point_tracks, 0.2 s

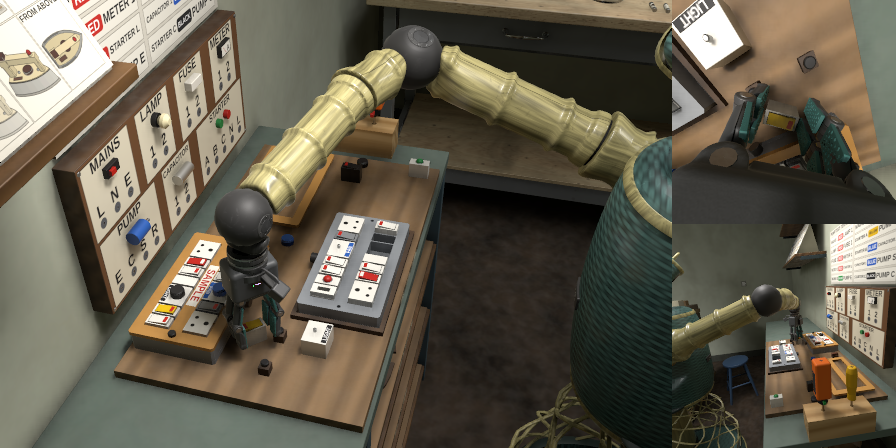R -137 173 1242, 0 79 61, -87 30 -39, 49. Camera 965, -1 -79 -62
0: (248.4, 271.8, 1.169)
1: (272.1, 318.0, 1.255)
2: (235.0, 332.6, 1.229)

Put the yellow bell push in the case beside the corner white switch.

0: (248.3, 271.8, 1.169)
1: (267.5, 319.8, 1.252)
2: (239.8, 330.7, 1.232)
